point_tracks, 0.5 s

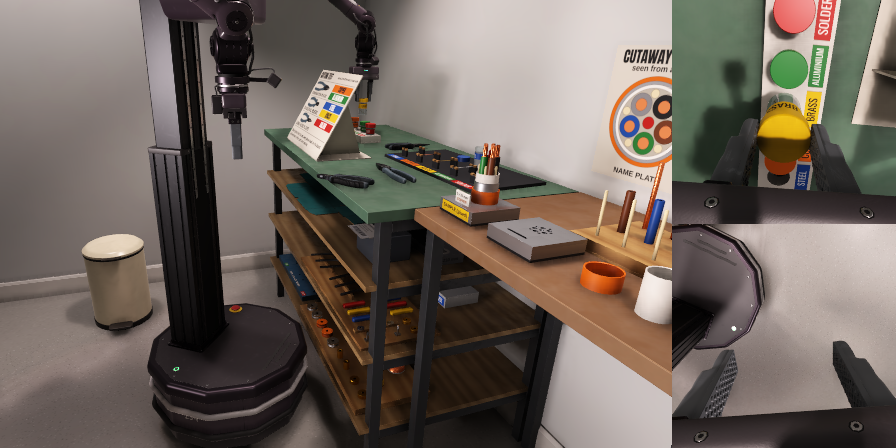R -214 -161 1002, -1 94 35, 22 34 -91, 75. L 109 -503 1857, -1 94 35, -95 10 -31, 40. Base. Camera 1187, 2 -94 -35
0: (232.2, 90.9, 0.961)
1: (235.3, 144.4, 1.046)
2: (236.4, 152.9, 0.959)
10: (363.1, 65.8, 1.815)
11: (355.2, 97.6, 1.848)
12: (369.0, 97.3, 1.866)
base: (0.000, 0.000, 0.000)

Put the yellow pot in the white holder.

0: (232.6, 91.8, 0.958)
1: (235.6, 145.3, 1.043)
2: (236.8, 154.0, 0.957)
10: (363.6, 65.5, 1.811)
11: (356.7, 97.3, 1.846)
12: (368.3, 97.1, 1.861)
base: (-0.007, 0.010, 0.000)
